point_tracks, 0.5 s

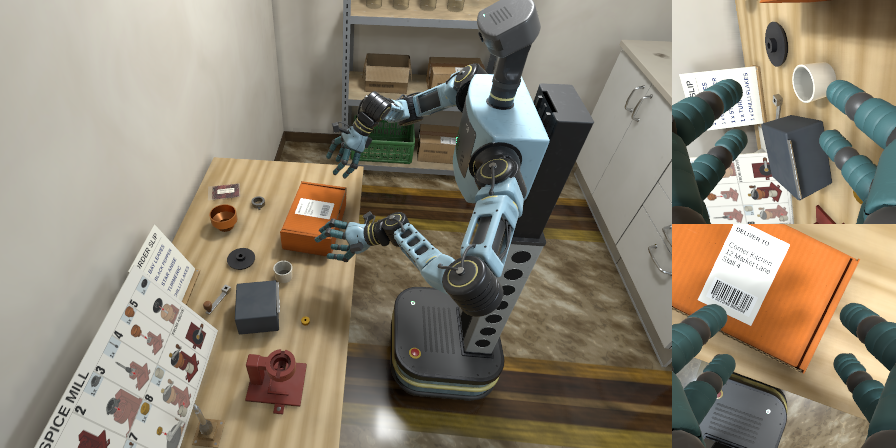R 5 -189 1409, -51 70 50, -25 -68 69, 68, tips 19 -42 131, 19 42 131, -19 42 131, -19 -42 131. L -24 53 1249, -83 18 52, 48 72 51, 50, tips 19 33 131, 19 -33 131, -19 -33 131, -19 33 131. Base. Camera 1862, 0 -71 -70
0: (357.0, 133.2, 1.349)
1: (340.3, 171.7, 1.379)
2: (333.2, 155.5, 1.439)
3: (0.019, -0.042, 0.131)
4: (0.019, 0.042, 0.131)
5: (-0.019, 0.042, 0.131)
6: (-0.019, -0.042, 0.131)
10: (363.5, 235.0, 1.186)
11: (332.4, 250.5, 1.266)
12: (320.3, 233.2, 1.231)
13: (0.019, 0.033, 0.131)
14: (0.019, -0.033, 0.131)
15: (-0.019, -0.033, 0.131)
16: (-0.019, 0.033, 0.131)
base: (0.000, 0.000, 0.000)

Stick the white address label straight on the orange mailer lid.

done
